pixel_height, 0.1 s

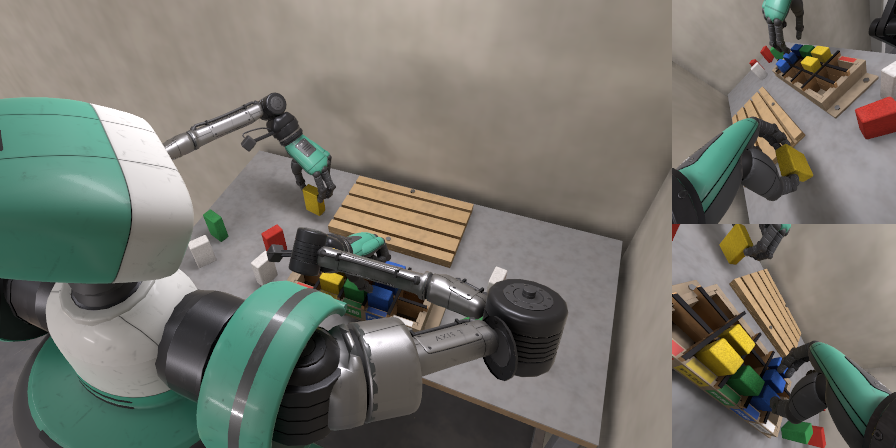R 6 773 572, 37 92 -11, 38 -4 92, 37, tips 14 21 124, 24 72 125, 6 73 125, -10 40 62, -21 39 56. L -122 803 854, -1 100 0, -81 0 59, 40, tips 15 -19 124, 23 -74 125, 6 -75 125, -10 -40 62, -21 -40 56. Base. Camera 882, -6 73 68, 100 8 0

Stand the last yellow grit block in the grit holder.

R402276109502493508501t500500500i500499500m500499500r500500501l500500503 L315185125500496500485t501487497i499508499m500507498r500500497l500500498 B500500500
